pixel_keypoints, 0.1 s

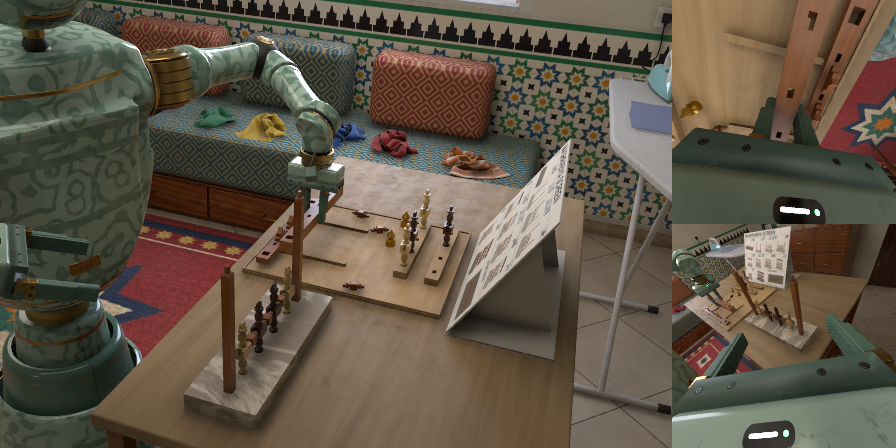R -330 58 906, 84 15 51, 40 45 -80, 110. L -47 -18 1491, -6 89 46, -94 -20 27, 25. Base. Camera 752, 6 -89 -46

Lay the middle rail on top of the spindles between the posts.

R149548500243531500254605500 L482390466475469465483472469 B500500500
